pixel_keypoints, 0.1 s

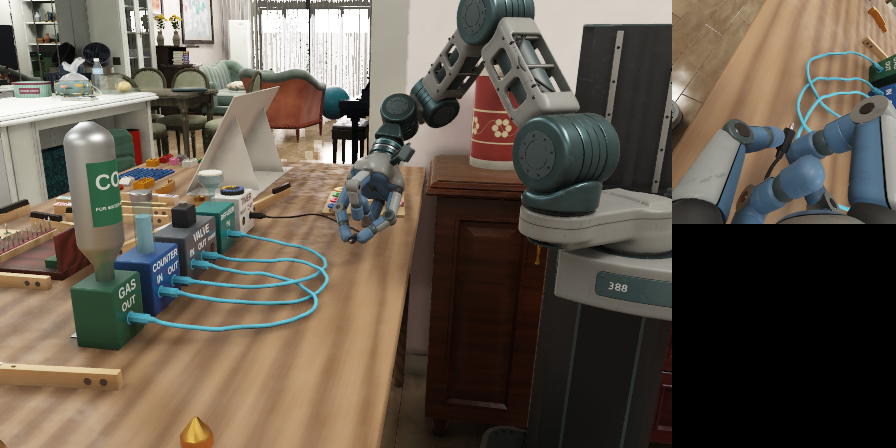R 36 16 1028, -34 85 -40, -89 -16 42, 9, tips 0 -13 157, 21 0 125, 0 15 160, 24 0 98. Base. Camera 380, 0 -96 -29

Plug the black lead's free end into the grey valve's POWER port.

R537425500516508507506505506t500507496i500500500m500487494r500500499 B500500500
